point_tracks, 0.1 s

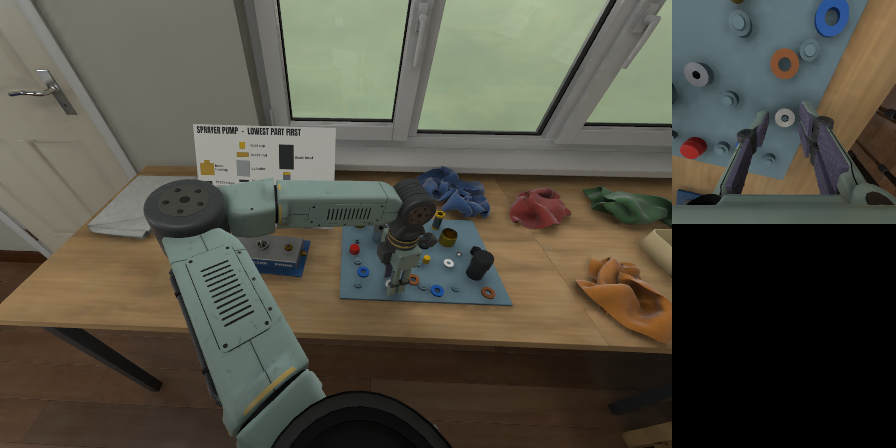R 139 139 657, 0 72 69, 27 67 -69, 39. Base. Camera 1320, 0 -72 -69
0: (398.9, 247.0, 0.573)
1: (386.1, 269.4, 0.677)
2: (395.8, 288.6, 0.636)
base: (0.000, 0.000, 0.000)

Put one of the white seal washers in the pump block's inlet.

0: (398.6, 248.3, 0.576)
1: (385.8, 270.4, 0.679)
2: (395.5, 289.6, 0.639)
